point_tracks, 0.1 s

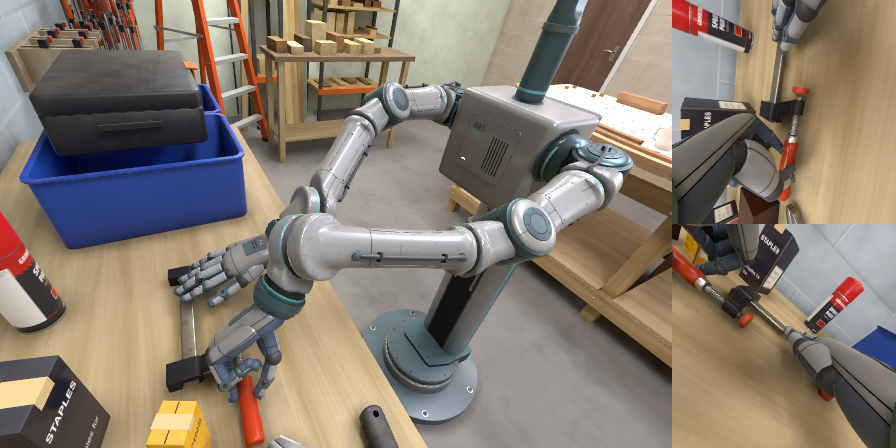R -185 139 598, -30 81 51, -86 0 -51, 27, tips 55 104 75, 27 141 91, 5 150 97, -18 142 92, -39 120 81. L -116 226 426, 11 99 13, 99 -11 -6, 0, tips 16 -37 120, 15 -72 123, 7 -32 74, -8 -28 67, -17 -31 58. Camera 470, 9 -78 -61
0: (247.4, 247.8, 0.537)
1: (249.8, 295.1, 0.610)
2: (224.7, 298.0, 0.586)
3: (0.055, 0.104, 0.075)
4: (0.027, 0.141, 0.091)
5: (0.005, 0.150, 0.097)
6: (-0.018, 0.142, 0.092)
7: (-0.039, 0.120, 0.081)
10: (235.8, 305.4, 0.411)
11: (256.5, 389.5, 0.426)
12: (242.1, 390.6, 0.427)
13: (0.016, -0.037, 0.120)
14: (0.015, -0.072, 0.123)
15: (0.007, -0.032, 0.074)
16: (-0.008, -0.028, 0.067)
17: (-0.017, -0.031, 0.058)

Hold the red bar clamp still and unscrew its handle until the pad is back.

0: (246.9, 249.7, 0.539)
1: (246.8, 296.8, 0.609)
2: (229.9, 299.1, 0.593)
3: (0.055, 0.104, 0.074)
5: (0.004, 0.141, 0.106)
6: (-0.018, 0.143, 0.092)
7: (-0.040, 0.119, 0.081)
10: (246.6, 305.5, 0.417)
11: (257.6, 391.6, 0.428)
12: (242.7, 392.1, 0.427)
13: (0.016, -0.036, 0.120)
14: (0.015, -0.070, 0.123)
15: (0.007, -0.032, 0.075)
17: (-0.017, -0.031, 0.059)
